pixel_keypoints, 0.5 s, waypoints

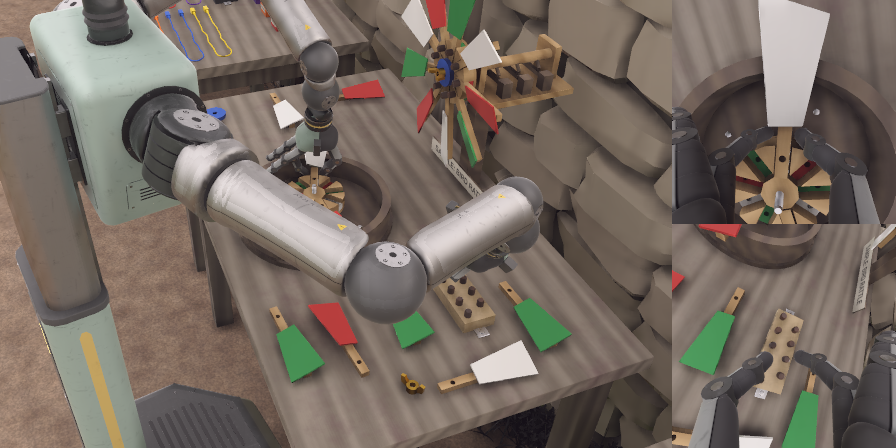R 237 65 1362, -16 25 96, 67 -68 29, 24, tips 0 -22 145, 23 100 131, 0 20 146, -23 100 131. L -49 -122 1681, -8 62 78, 100 5 6, 24, tips 0 22 145, 23 -101 131, 0 -20 146, -23 -102 129. Base. Camera 1049, 1 -77 -63

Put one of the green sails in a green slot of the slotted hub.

R645504526616558515632535520t500500500i500503497m500500500r500503497 L481361500486419500470418500t500500500i500498498m500500500r500500500 B500500500
